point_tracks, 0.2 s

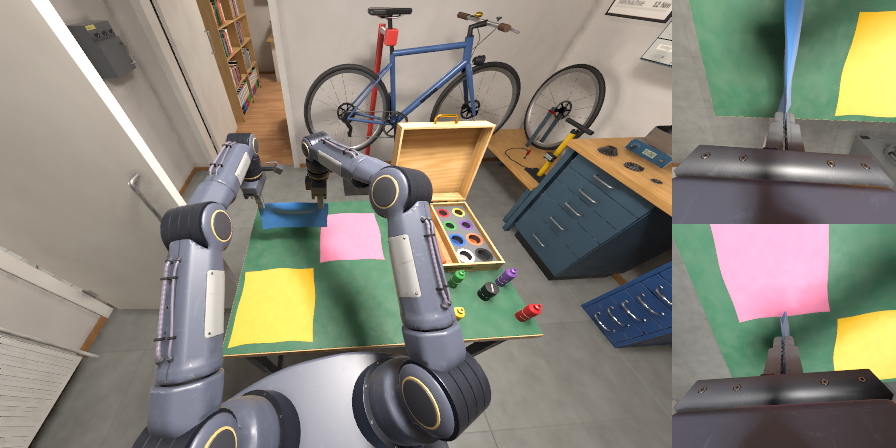R -53 -70 795, 0 66 75, 1 75 -66, 3. L -263 -70 794, 0 67 75, 1 75 -67, 3. Base. Head -12 48. Camera 1597, 0 -67 -75
0: (318.1, 175.5, 0.706)
1: (320.1, 201.1, 0.803)
2: (319.9, 205.5, 0.788)
10: (251.4, 175.4, 0.704)
11: (260.0, 205.6, 0.786)
12: (261.3, 201.1, 0.801)
base: (0.000, 0.000, 0.000)
head: (-0.207, 0.838)

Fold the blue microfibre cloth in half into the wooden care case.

0: (317.9, 175.6, 0.704)
1: (319.8, 201.0, 0.802)
2: (319.6, 205.9, 0.786)
10: (251.2, 175.5, 0.704)
11: (259.6, 205.9, 0.785)
12: (261.1, 201.0, 0.802)
base: (-0.007, -0.050, 0.001)
